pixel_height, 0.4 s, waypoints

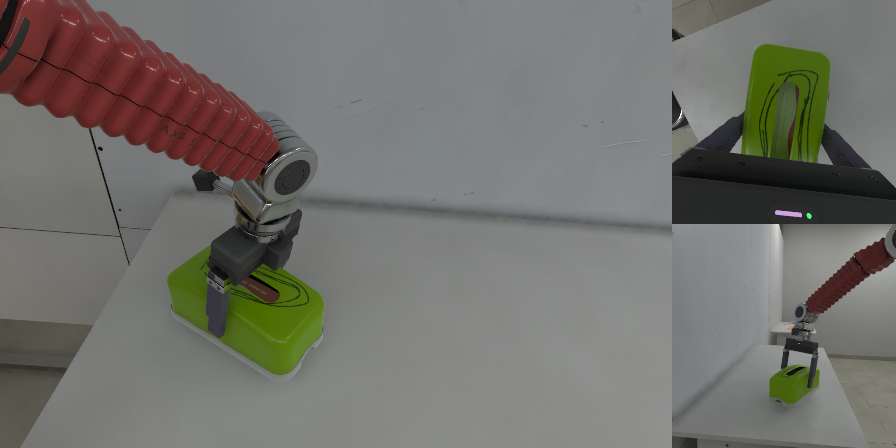R -99 501 450, -17 98 11, 53 0 85, 116. Camera 585, 5 61 79, 100 -8 0

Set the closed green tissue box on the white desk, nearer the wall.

R244235087501515501497
